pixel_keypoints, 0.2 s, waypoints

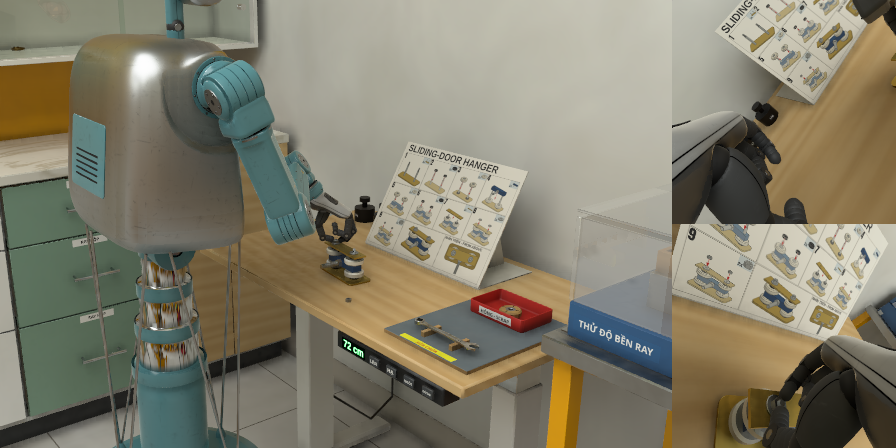R 2 50 2074, 0 95 31, 100 2 -6, 2, tips 17 34 106, 19 57 108, 7 44 66. L -162 -86 2256, 0 95 31, -96 9 -27, 27, tips 16 -18 106, 17 -76 107, 6 -44 74. Base. Camera 749, 0 -95 -31

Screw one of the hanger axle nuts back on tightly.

R499459501493528500505529500t500499500i500502500m500500500 L438386500t500500500i500499500m500500500 B500500500
